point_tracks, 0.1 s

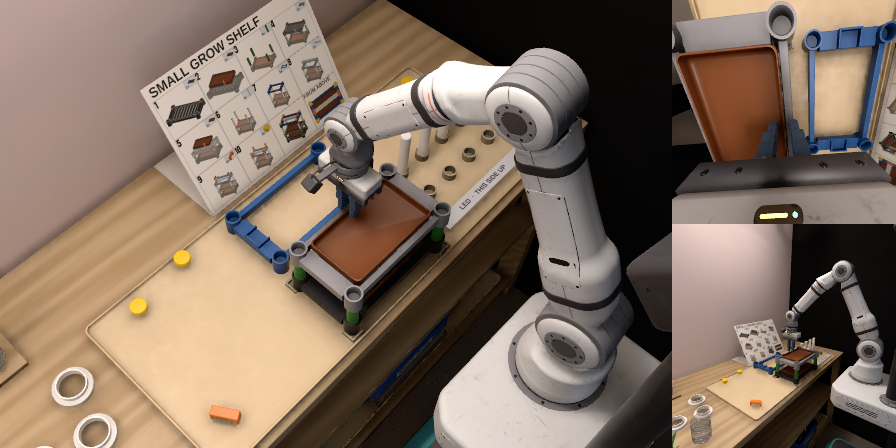R 24 -33 1386, 0 56 83, -73 -57 38, 17. Base. Camera 1286, 0 -55 -83
0: (349.2, 164.6, 1.287)
1: (355.4, 211.0, 1.379)
2: (340.4, 199.6, 1.393)
base: (0.000, 0.000, 0.000)

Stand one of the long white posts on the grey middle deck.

0: (350.7, 156.1, 1.270)
1: (361.5, 207.2, 1.359)
2: (337.0, 188.7, 1.381)
